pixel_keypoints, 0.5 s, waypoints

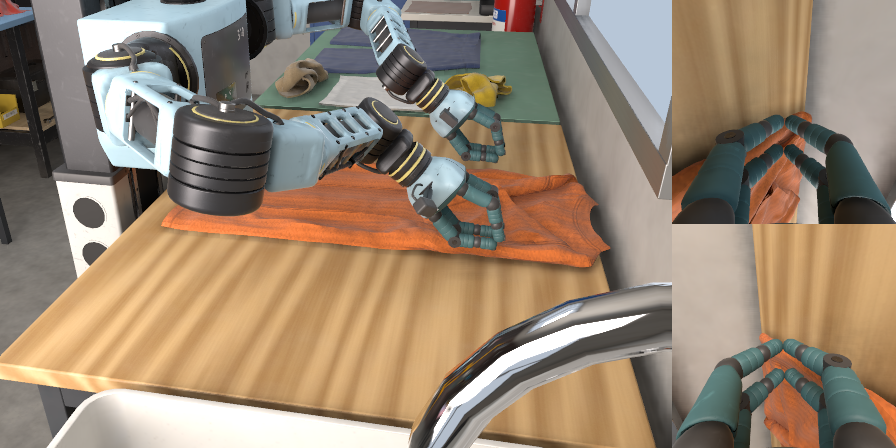R 216 11 914, 78 61 14, -59 64 49, 0, tips 19 -9 131, 19 7 131, -19 8 131, -19 -7 131. L 285 -135 1186, 78 61 15, 60 -64 -48, 0, tips 18 9 131, 19 -8 131, -19 -8 131, -19 8 131. Base. Camera 1335, -1 -88 -47

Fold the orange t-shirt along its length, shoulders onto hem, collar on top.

R601420489672495492659511496t500497500i500504499m500503499r500496499 L617314492671374491660390492t500502500i500496500m500497500r500503500 B500500500
